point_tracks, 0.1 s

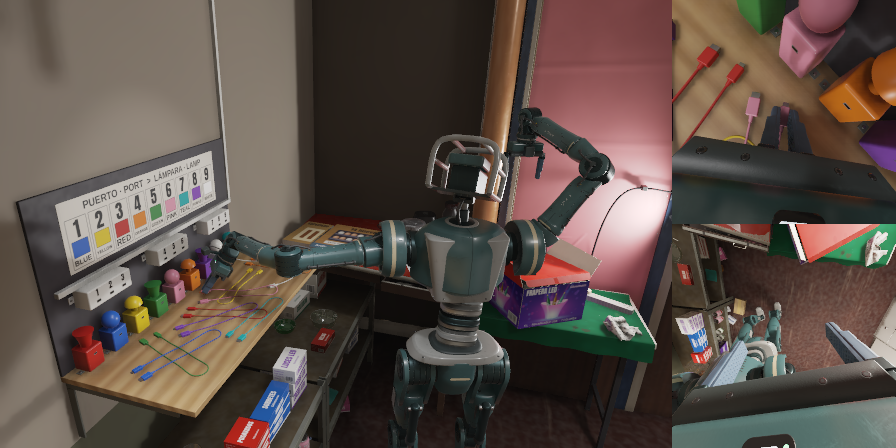R 668 -175 1646, 0 94 35, 100 0 2, 110. L -469 233 1641, -56 82 10, -33 -33 89, 12. Base. Camera 827, 0 -94 -35
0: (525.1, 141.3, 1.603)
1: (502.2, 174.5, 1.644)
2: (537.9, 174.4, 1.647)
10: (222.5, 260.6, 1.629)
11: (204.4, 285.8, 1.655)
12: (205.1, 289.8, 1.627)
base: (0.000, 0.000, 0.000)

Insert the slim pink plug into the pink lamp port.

0: (525.3, 141.3, 1.603)
1: (502.4, 174.5, 1.644)
2: (538.1, 174.5, 1.647)
10: (223.2, 249.3, 1.611)
11: (205.3, 275.8, 1.632)
12: (205.7, 278.3, 1.614)
